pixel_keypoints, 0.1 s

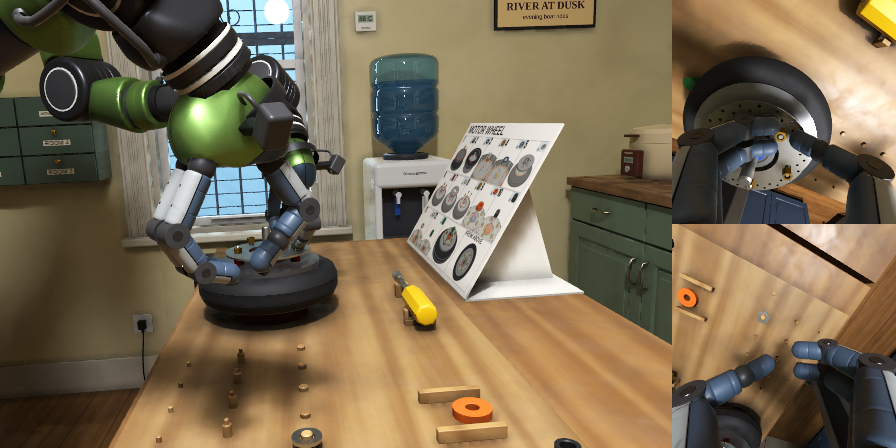R -71 41 428, 4 98 18, -81 14 -58, 16, tips 0 -17 130, 12 16 131, -12 16 131. L -57 35 790, 4 98 18, 47 14 -87, 9, tips 0 14 130, 12 -12 131, -12 -13 131. Base. Camera 284, -4 -98 -18

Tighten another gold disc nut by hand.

R395341500430570503383586497t500501500i500500500m500500500 L455408499465538498455532502t500500500i500500500m500500500 B500500500
